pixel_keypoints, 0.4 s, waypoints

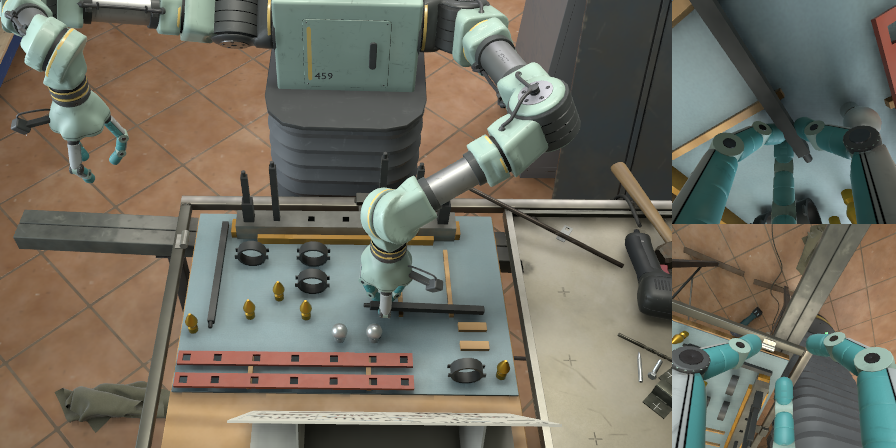R -413 -106 1307, 0 64 77, 14 -76 63, 46, tips 0 -31 147, 27 16 147, -26 15 147. L 85 137 1360, -1 64 77, -3 77 -64, 4, tips 0 19 146, 5 -3 145, -5 -3 145. Base. Camera 1186, 0 -64 -77

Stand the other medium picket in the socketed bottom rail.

R242328500253429499267384501t500499500i500500500m500500500 L564521464559602461558570472t500474485i471518473m528517473 B500500500
